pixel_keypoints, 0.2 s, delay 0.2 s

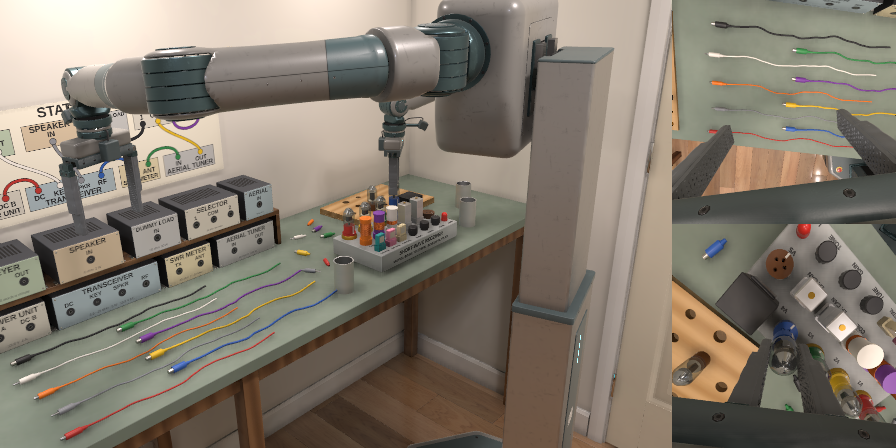R 176 -106 1877, 3 93 38, -18 38 -91, 32. L -452 -15 1241, 3 93 37, 51 -34 79, 128. Base. Camera 1577, -3 -93 -37

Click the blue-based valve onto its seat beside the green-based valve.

R558390499557444497557450501 L265401500303470500244506500
